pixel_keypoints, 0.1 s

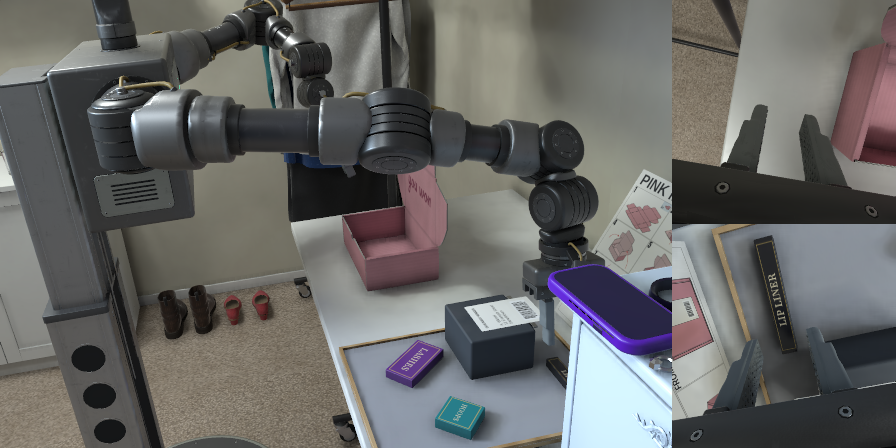R 352 169 966, 10 96 27, -98 15 -14, 40. L 32 -136 1569, 39 85 36, 18 31 -93, 30. Base. Camera 1491, -8 -91 -41

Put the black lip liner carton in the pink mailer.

R725570506742673505709683506 L493354500 B500500500
